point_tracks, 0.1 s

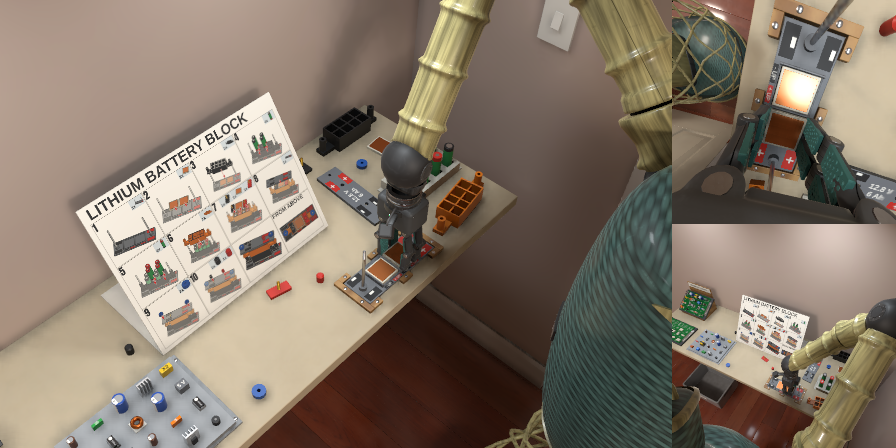R 122 49 1407, 1 66 75, -72 -52 47, 45. Camera 1964, 0 -67 -75
0: (401.7, 206.1, 1.317)
1: (410.9, 257.2, 1.392)
2: (385.5, 239.4, 1.422)

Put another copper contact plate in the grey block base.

0: (401.6, 206.0, 1.317)
1: (413.8, 259.3, 1.388)
2: (382.5, 237.3, 1.426)
